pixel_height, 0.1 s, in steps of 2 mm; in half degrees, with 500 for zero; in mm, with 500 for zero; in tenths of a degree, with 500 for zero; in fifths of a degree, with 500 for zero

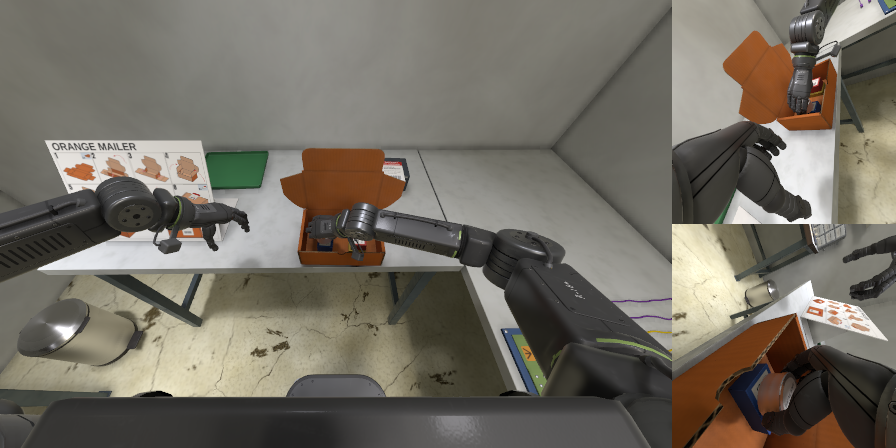R -34 551 394, 1 87 50, -100 0 2, 45, tips 13 12 104, 17 69 105, 3 69 105, -10 64 102, -23 65 92. L -248 434 303, 0 100 0, -71 0 -71, 66, tips 12 0 105, 18 -79 105, 3 -78 105, -11 -79 102, -23 -80 90. Base. Head 0 52. Camera 1450, 0 78 62, 100 0 0

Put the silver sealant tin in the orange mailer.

R324234449500500500501t500499500i500501500m500501500r500501500l500502500 L230236508500500500500t500500500i500500500r500500500l500500500 B500500500
